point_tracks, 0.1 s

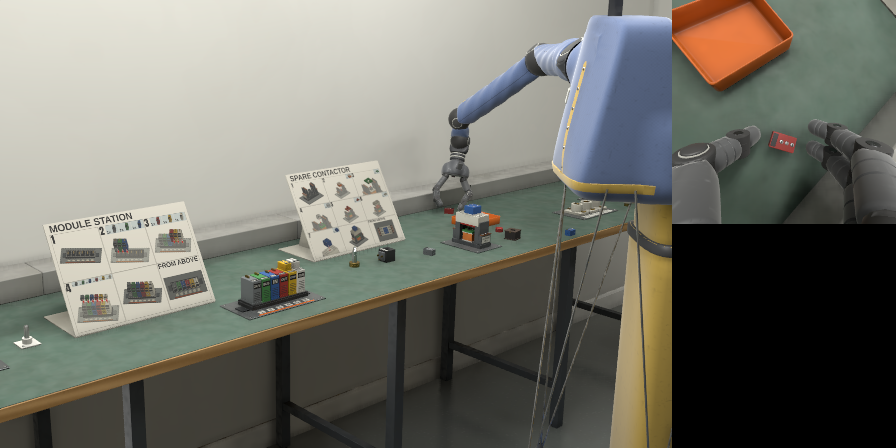R 453 -79 3540, -17 97 -17, -98 -18 0, 61, tips 0 -43 177, 15 41 178, -15 41 178. Base. Camera 853, 1 -97 -25
0: (453.9, 173.9, 3.560)
1: (459.4, 204.8, 3.540)
2: (439.3, 201.2, 3.540)
3: (0.000, -0.043, 0.177)
4: (0.015, 0.041, 0.178)
5: (-0.015, 0.041, 0.178)
base: (0.000, 0.000, 0.000)

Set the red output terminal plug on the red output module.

0: (453.7, 176.9, 3.563)
1: (456.3, 207.3, 3.543)
2: (441.9, 204.7, 3.543)
3: (0.000, -0.030, 0.177)
4: (0.015, 0.029, 0.178)
5: (-0.015, 0.029, 0.178)
